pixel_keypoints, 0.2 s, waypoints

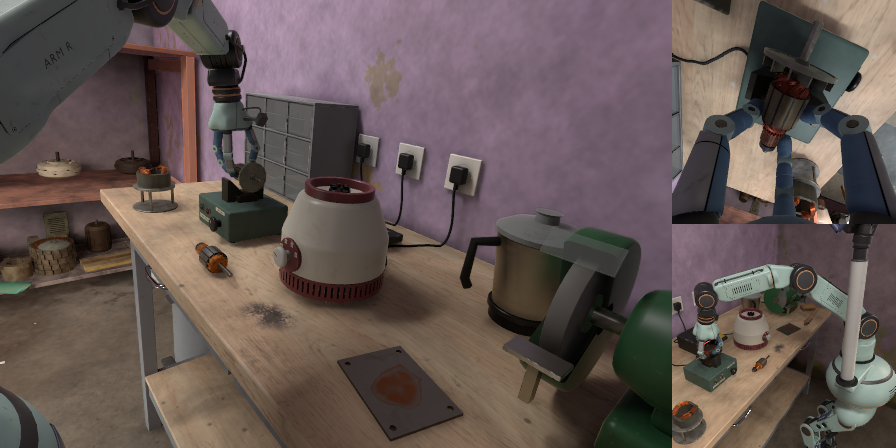R -231 -131 908, 3 91 40, -86 23 -46, 40, tips 0 -32 153, 21 15 146, -22 13 147. Camera 342, 9 -94 -33

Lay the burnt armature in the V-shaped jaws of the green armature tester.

R394343503410419499391424507t500522494i499485497m501487497
